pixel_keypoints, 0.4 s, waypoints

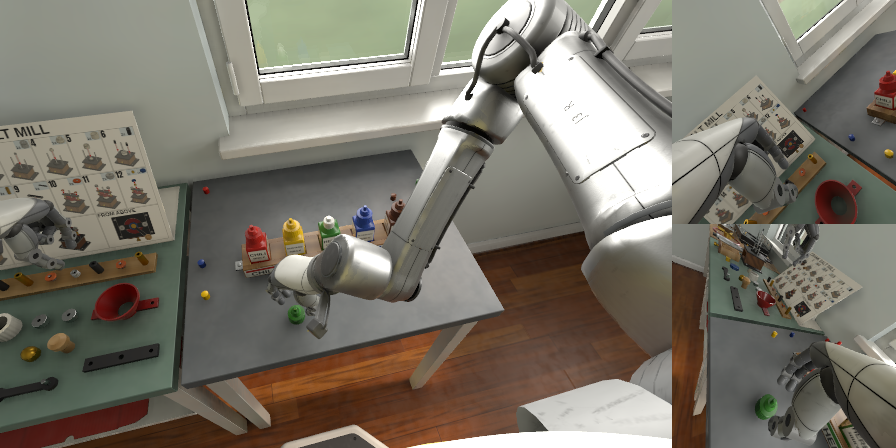R -77 153 635, 0 63 78, -85 -41 33, 43, tips 14 21 134, 25 81 135, 7 80 136, -11 43 71. L -462 48 558, 0 63 78, 2 78 -63, 13, tips 15 -30 134, 17 -71 135, 7 -47 81, -11 -44 72. Base. Head -13 51. Camera 658, 0 -63 -78

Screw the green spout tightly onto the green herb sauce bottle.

R452586560470640553447619549t500501500i500500500m500499500r500500500 L174470500222555497234527503t500500500i500500500m500500500r500500500 B500500500
